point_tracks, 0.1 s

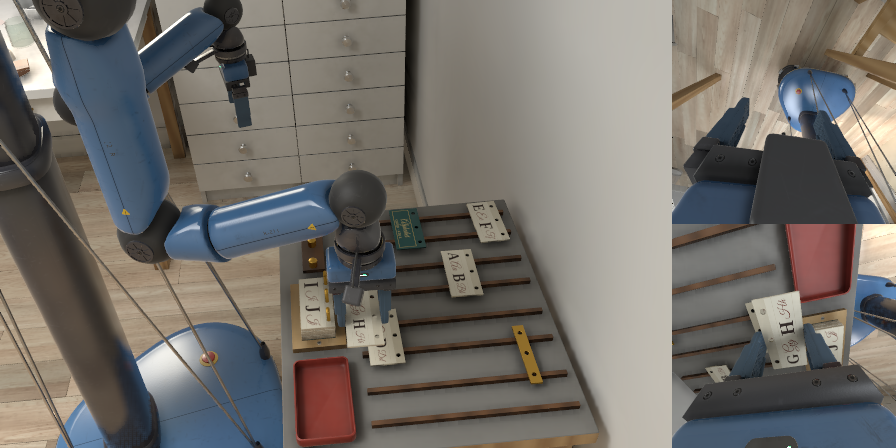R 40 135 1045, 5 75 66, -100 8 -1, 54. L -208 -249 1490, 5 75 66, 29 62 -73, 94. Base. Camera 880, -5 -75 -66
0: (359.3, 255.0, 0.966)
1: (386.0, 310.4, 1.045)
2: (337.3, 314.2, 1.045)
10: (230.2, 57.1, 1.411)
11: (243.9, 121.2, 1.449)
12: (233.7, 94.7, 1.532)
base: (0.000, 0.000, 0.000)

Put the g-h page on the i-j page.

0: (330.4, 239.9, 0.993)
1: (357.1, 294.4, 1.073)
2: (311.7, 298.1, 1.072)
10: (230.2, 57.1, 1.411)
11: (243.8, 121.2, 1.449)
12: (233.7, 94.7, 1.532)
